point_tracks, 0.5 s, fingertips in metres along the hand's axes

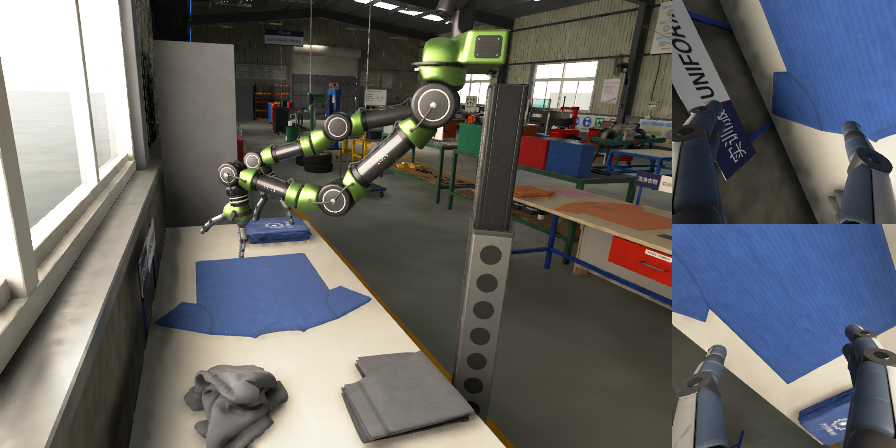R -245 -18 1749, -2 96 28, -97 -9 24, 126, tips 0 -75 146, 12 74 147, -12 74 147. L -371 57 1472, -49 79 36, 83 55 -7, 126, tips 0 75 145, 12 -74 147, -12 -74 147. Base. Camera 746, 3 -96 -28
0: (272.0, 188.3, 1.715)
1: (290.1, 220.1, 1.731)
2: (255.2, 216.7, 1.766)
3 thumb: (0.000, -0.075, 0.146)
4 index: (0.012, 0.074, 0.147)
5 middle: (-0.012, 0.074, 0.147)
10: (237.2, 211.1, 1.429)
11: (240.5, 252.6, 1.467)
12: (204.3, 228.2, 1.477)
13 thumb: (0.000, 0.075, 0.145)
14 index: (0.012, -0.074, 0.147)
15 middle: (-0.012, -0.074, 0.147)
base: (0.000, 0.000, 0.000)

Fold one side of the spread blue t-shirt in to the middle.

0: (272.0, 188.4, 1.715)
1: (290.1, 220.2, 1.732)
2: (255.2, 216.8, 1.766)
10: (237.1, 211.2, 1.429)
11: (240.4, 252.6, 1.467)
12: (204.1, 228.3, 1.477)
base: (0.045, -0.123, 0.170)
